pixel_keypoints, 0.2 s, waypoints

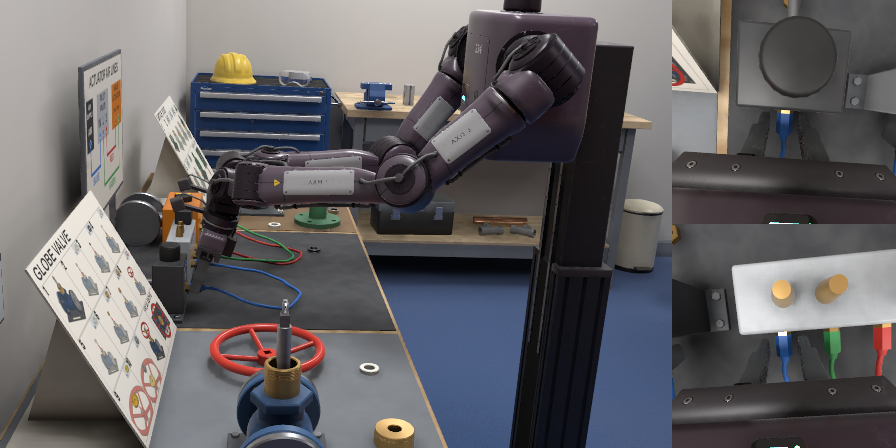R -287 76 1741, -36 91 23, -9 -28 96, 32. L -275 117 1602, -36 90 24, -8 -29 95, 32. Base. Camera 627, 5 -96 -28

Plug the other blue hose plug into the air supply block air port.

R392461498373543498375532498 L389490497371566498368579497 B500500500
